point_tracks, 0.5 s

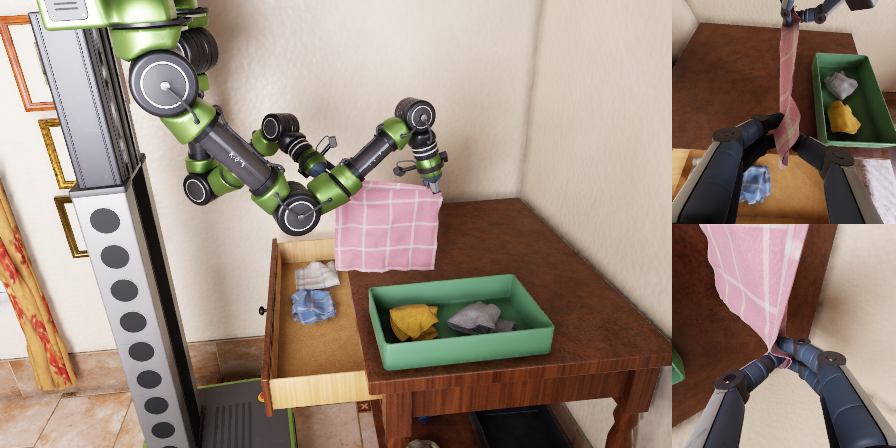R 248 -105 1313, 23 36 90, -26 -87 41, 0, tips 0 -5 145, 12 1 147, -12 5 147. L 29 -87 1305, 74 57 34, 6 45 -89, 0, tips 0 -2 140, 12 -7 146, -12 -6 144. Base. Camera 1542, -5 -90 -43
0: (427.4, 161.1, 1.204)
1: (431.7, 186.0, 1.309)
2: (429.1, 179.5, 1.317)
3: (0.000, -0.005, 0.145)
4: (0.012, 0.001, 0.147)
5: (-0.012, 0.005, 0.147)
10: (311.0, 160.9, 1.264)
11: (346.7, 191.0, 1.296)
12: (346.0, 187.9, 1.314)
13: (0.000, -0.002, 0.140)
14: (0.012, -0.007, 0.146)
15: (-0.012, -0.006, 0.144)
base: (0.000, 0.000, 0.000)

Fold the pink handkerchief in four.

0: (425.7, 161.2, 1.204)
1: (430.8, 185.9, 1.308)
2: (428.2, 179.4, 1.316)
3: (0.000, 0.026, 0.124)
4: (0.012, -0.025, 0.131)
5: (-0.012, -0.022, 0.131)
10: (312.3, 160.6, 1.263)
11: (347.9, 190.6, 1.295)
12: (347.3, 187.6, 1.313)
13: (0.000, -0.019, 0.128)
14: (0.012, 0.014, 0.134)
15: (-0.012, 0.012, 0.135)
